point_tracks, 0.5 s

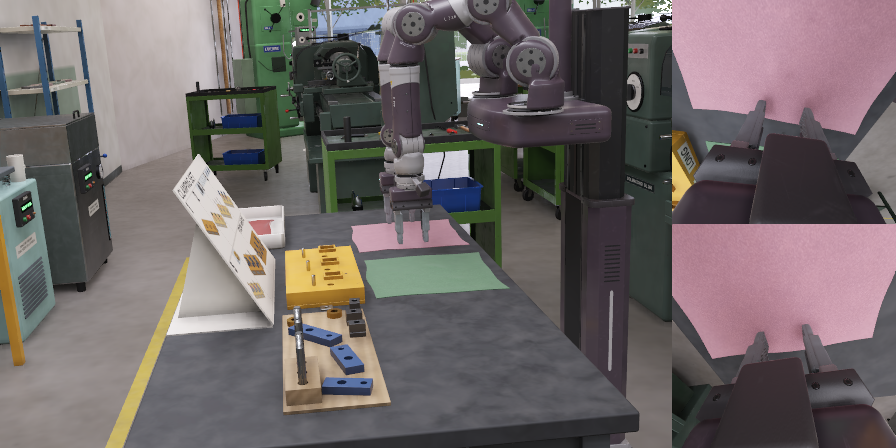R 171 -17 2039, 7 97 24, -100 9 -4, 50. L 184 31 1843, 7 97 24, 100 -8 4, 50. Base. Camera 506, -6 -97 -24
0: (397.0, 172.1, 2.010)
1: (412.6, 215.4, 2.040)
2: (386.3, 217.7, 2.038)
10: (409.3, 187.1, 1.814)
11: (426.2, 234.8, 1.844)
12: (397.2, 237.3, 1.841)
base: (0.000, 0.000, 0.000)

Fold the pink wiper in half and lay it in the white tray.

0: (397.1, 174.1, 2.011)
1: (412.6, 217.4, 2.041)
2: (386.3, 219.6, 2.039)
10: (409.4, 189.5, 1.815)
11: (426.3, 237.2, 1.845)
12: (397.2, 239.7, 1.842)
